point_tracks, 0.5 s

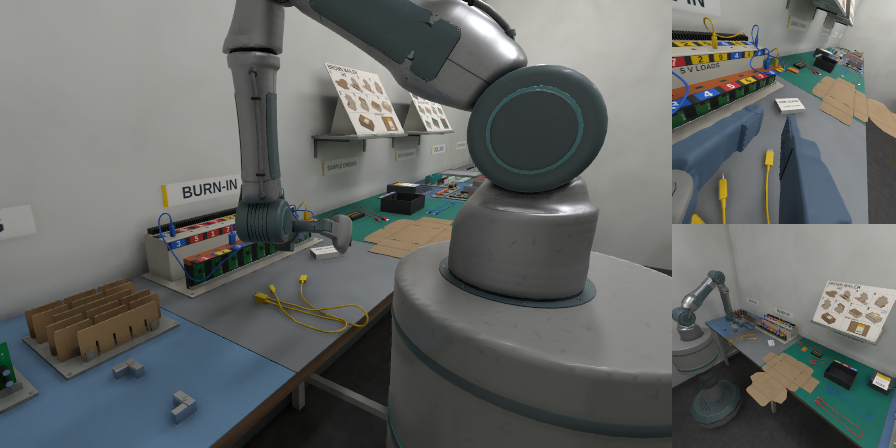R -85 23 848, 13 11 98, 99 3 -14, 27. Base. Camera 1177, 0 -96 -27
0: (284.3, 227.8, 0.730)
1: (288.5, 232.7, 0.851)
2: (308.2, 233.3, 0.844)
base: (0.000, 0.000, 0.000)

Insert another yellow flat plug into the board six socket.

0: (293.7, 262.1, 0.761)
1: (294.3, 263.9, 0.882)
2: (313.5, 262.9, 0.878)
